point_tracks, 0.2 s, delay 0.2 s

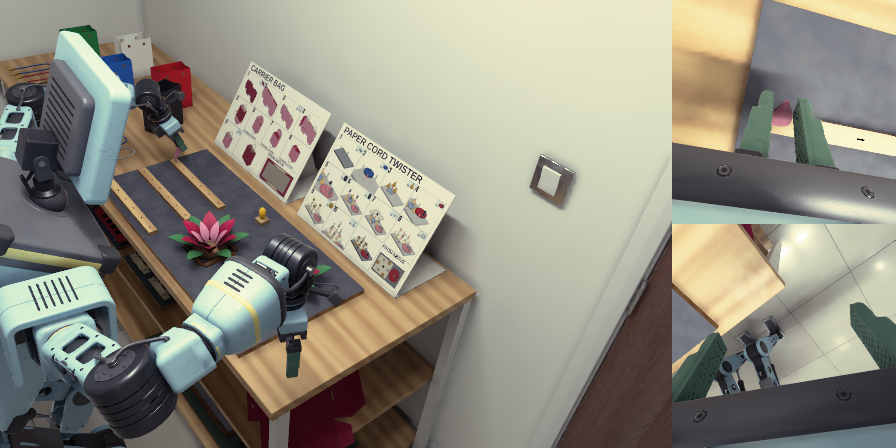R -92 223 1104, -8 79 61, 25 61 -75, 110. L -482 -245 1865, 25 58 77, 63 51 -59, 19. Base. Camera 1062, 9 -79 -61
0: (287.1, 297.6, 1.031)
1: (278.5, 318.6, 1.153)
2: (291.7, 372.4, 1.055)
10: (161.5, 116.4, 1.772)
11: (182.8, 147.0, 1.853)
12: (176.8, 141.5, 1.876)
base: (0.000, 0.000, 0.000)

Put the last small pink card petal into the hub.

10: (161.0, 111.0, 1.761)
11: (182.4, 142.0, 1.843)
12: (176.4, 136.6, 1.866)
